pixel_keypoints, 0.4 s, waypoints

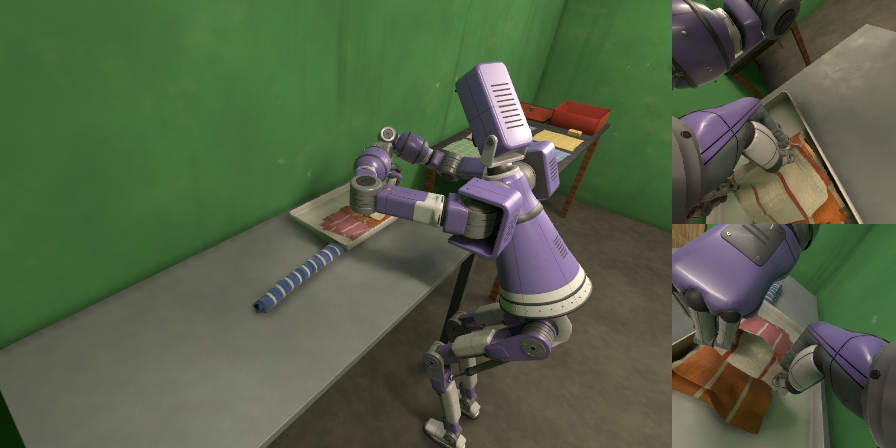R 120 -150 1613, -14 88 46, -65 27 -71, 2, tips 17 34 125, 20 53 126, 2 49 126, -13 47 122. L 211 -104 1551, -14 88 46, -64 28 -71, 0, tips 15 -33 124, 21 -47 125, 2 -47 125, -13 -47 122. Base. Camera 1702, 5 -83 -56

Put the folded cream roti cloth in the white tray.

R539403520533444514532444519t503534485i499479490m504489493r500500500 L564417521555461517558459517t504469486i497518491m503509495r500499500 B500500500
